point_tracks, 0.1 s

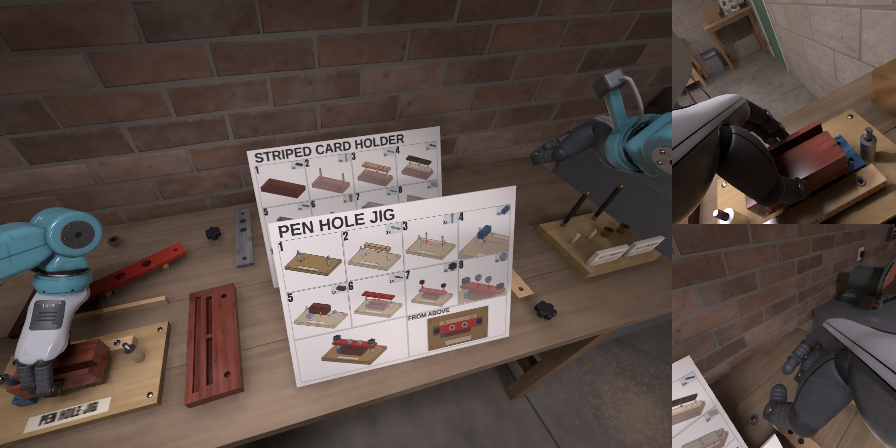R 332 -117 497, -45 12 88, 77 -45 46, 7, tips 17 31 107, 18 63 108, 6 43 74. L -447 223 480, -33 73 60, -25 -68 69, 49, tips 14 -15 124, 20 -79 125, 4 -80 125. Base. Head 0 45. Camera 1441, 0 -71 -70
0: (632.0, 121.9, 0.391)
1: (531.9, 155.3, 0.491)
2: (539.5, 149.6, 0.503)
3: (0.017, 0.031, 0.107)
4: (0.018, 0.063, 0.108)
5: (0.006, 0.043, 0.074)
10: (34.4, 322.5, 0.408)
11: (62.6, 342.0, 0.504)
12: (45.4, 385.5, 0.456)
13: (0.014, -0.015, 0.124)
14: (0.020, -0.079, 0.125)
15: (0.004, -0.080, 0.125)
base: (0.000, 0.000, 0.000)
head: (0.002, 0.781)

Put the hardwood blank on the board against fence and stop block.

0: (632.0, 122.0, 0.391)
1: (531.9, 155.3, 0.491)
2: (539.5, 149.6, 0.503)
3: (0.017, 0.030, 0.107)
5: (0.006, 0.044, 0.074)
10: (39.2, 325.4, 0.413)
11: (64.6, 348.3, 0.504)
12: (51.5, 382.5, 0.466)
13: (0.019, -0.058, 0.109)
14: (0.020, -0.049, 0.117)
15: (0.004, -0.062, 0.120)
